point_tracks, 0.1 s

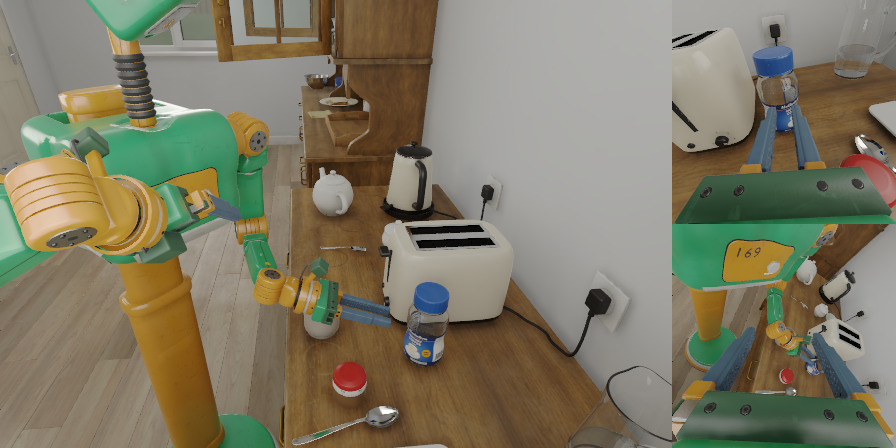R -174 8 503, 11 9 99, 89 -46 -5, 80. L 92 179 753, 96 27 11, -4 51 -86, 20. Camera 1419, 1 -87 -49
0: (147.1, 219.4, 0.384)
1: (168.0, 246.6, 0.506)
2: (234.9, 211.2, 0.501)
10: (323.4, 299.7, 0.739)
11: (383.3, 322.7, 0.736)
12: (382.0, 307.8, 0.770)

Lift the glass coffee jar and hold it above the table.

0: (147.0, 219.3, 0.384)
1: (168.0, 246.5, 0.506)
2: (234.9, 211.1, 0.501)
10: (323.8, 302.6, 0.736)
11: (384.7, 320.3, 0.742)
12: (381.3, 305.2, 0.777)
